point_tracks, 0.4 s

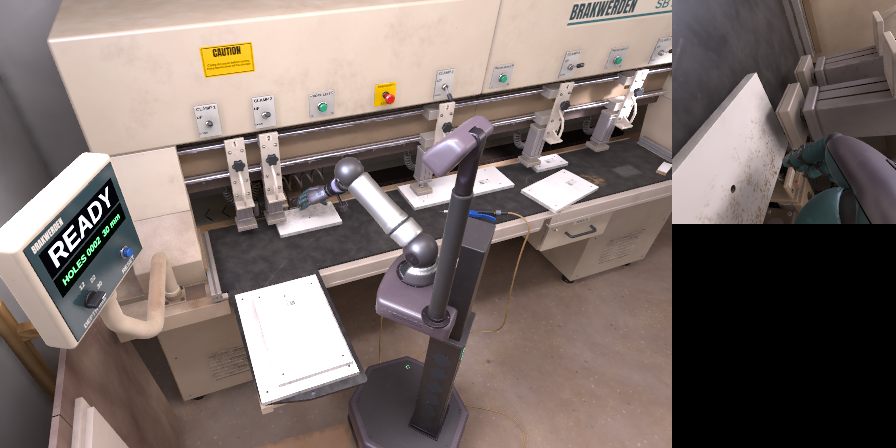R -103 -82 2037, -20 29 94, -95 17 -25, 96, tips 15 -12 123, 21 101 126, 4 106 125, -13 107 122, -28 104 102. Base. Camera 1327, 0 -77 -64
0: (316.3, 195.2, 1.925)
1: (324.5, 202.6, 2.052)
2: (299.4, 206.6, 2.023)
3: (0.015, -0.012, 0.123)
4: (0.021, 0.101, 0.126)
5: (0.004, 0.106, 0.125)
6: (-0.013, 0.107, 0.122)
7: (-0.028, 0.104, 0.102)
base: (0.000, 0.000, 0.000)

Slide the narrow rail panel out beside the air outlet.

0: (314.6, 193.9, 1.946)
1: (322.6, 201.2, 2.073)
2: (297.8, 205.1, 2.043)
4: (0.021, 0.106, 0.124)
6: (-0.012, 0.106, 0.122)
7: (-0.029, 0.104, 0.102)
